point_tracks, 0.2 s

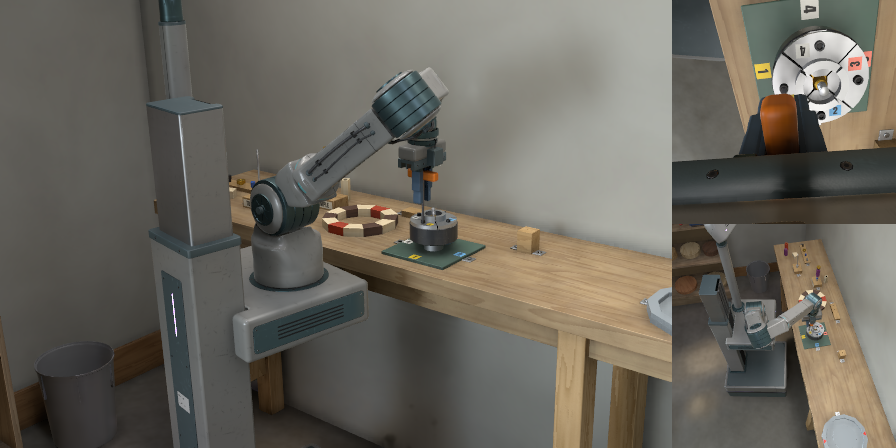R 189 -61 1963, 2 95 32, 69 -25 68, 17. Base. Camera 720, -4 -95 -32
0: (421.4, 141.9, 1.924)
1: (415.8, 197.2, 1.951)
2: (426.3, 193.3, 1.976)
base: (0.000, 0.000, 0.000)

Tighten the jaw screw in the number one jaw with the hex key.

0: (421.7, 142.5, 1.924)
1: (417.2, 196.2, 1.961)
2: (425.6, 195.1, 1.967)
